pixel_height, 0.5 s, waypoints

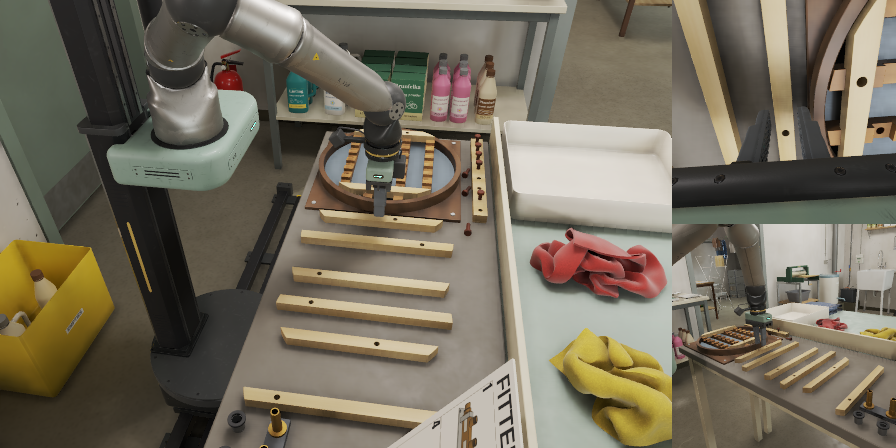R 74 653 881, 0 100 0, 17 0 99, 26. Base. Camera 703, -1 62 78, 100 2 0

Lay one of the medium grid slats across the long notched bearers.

R379216019500500500500 B500500500
